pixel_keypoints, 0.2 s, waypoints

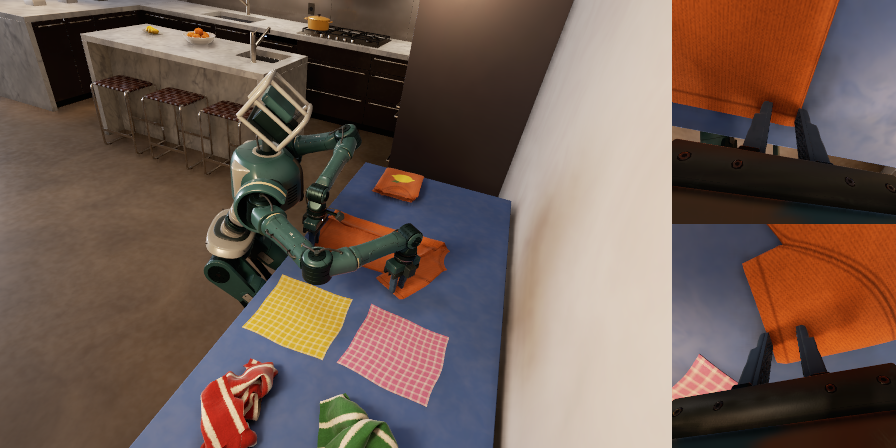R 200 206 1314, -10 81 57, 80 -27 53, 29. L -81 68 1460, -10 81 57, -36 51 -78, 27. Base. Camera 1761, 10 -81 -57

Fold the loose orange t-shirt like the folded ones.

R566552504554597504564590504 L479488503 B500500500
